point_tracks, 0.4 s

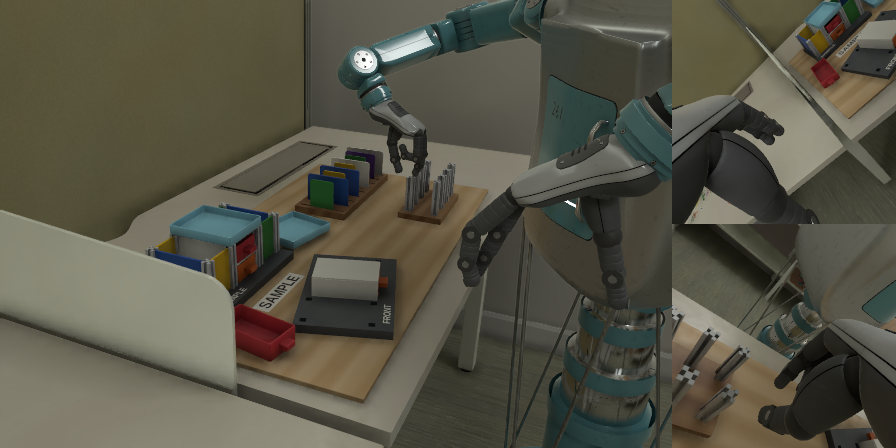R 144 -113 1259, 5 93 37, 78 20 -59, 12, tips 15 28 124, 16 66 126, 6 43 75. L 179 49 534, -1 92 40, 91 17 -37, 96, tips 15 12 123, 21 -106 124, 4 -106 125. Base. Camera 1278, 2 -92 -40
0: (405.6, 107.9, 1.215)
1: (399.4, 165.8, 1.269)
2: (412.8, 168.1, 1.250)
3: (0.015, 0.028, 0.124)
4: (0.016, 0.066, 0.126)
5: (0.006, 0.043, 0.075)
10: (566.2, 144.8, 0.485)
11: (616.5, 294.6, 0.513)
12: (476.0, 266.5, 0.555)
13: (0.015, 0.012, 0.123)
14: (0.021, -0.106, 0.124)
15: (0.004, -0.106, 0.125)
base: (0.000, 0.000, 0.000)

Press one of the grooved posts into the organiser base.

0: (411.2, 107.7, 1.246)
1: (404.3, 164.7, 1.297)
2: (418.1, 166.5, 1.281)
5: (0.006, 0.043, 0.074)
